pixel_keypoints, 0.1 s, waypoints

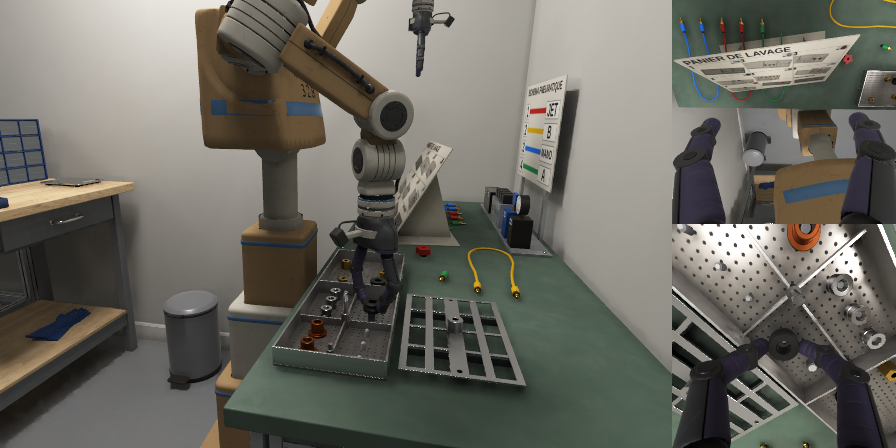R 62 128 689, -1 97 26, -58 -21 79, 28, tips 0 -23 146, 0 21 147. L 239 -445 1171, -1 97 25, -16 25 -96, 126, tips 0 75 146, 0 -74 147. Base. Camera 1218, 1 -97 -25

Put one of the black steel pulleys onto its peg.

R538509501542616509530606492t500505499i500492497 L584200500582264500581272500 B500500500
